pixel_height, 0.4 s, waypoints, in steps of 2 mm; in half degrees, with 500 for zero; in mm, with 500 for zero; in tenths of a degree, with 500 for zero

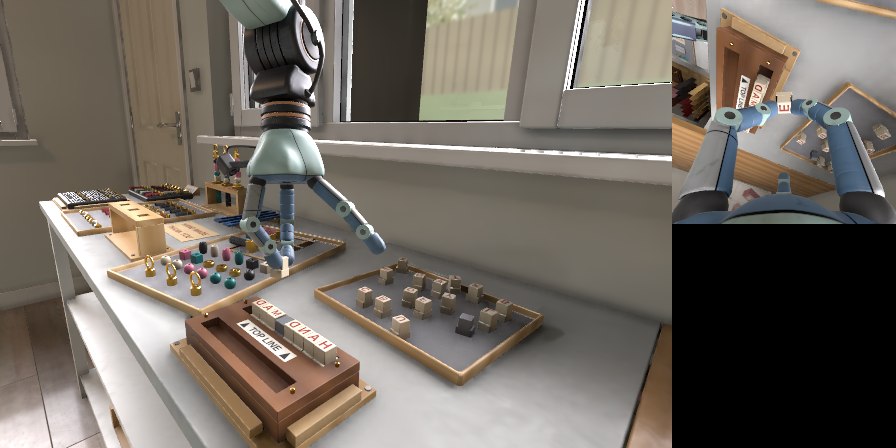R -56 147 409, 3 98 -21, 79 11 60, 80, tips 0 -16 146, 14 8 147, -97 56 127. Base. Camera 1003, 1 25 97, 100 -2 0

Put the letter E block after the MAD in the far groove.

R257265425495541492485t500502500i497497498m500500500 B500500500
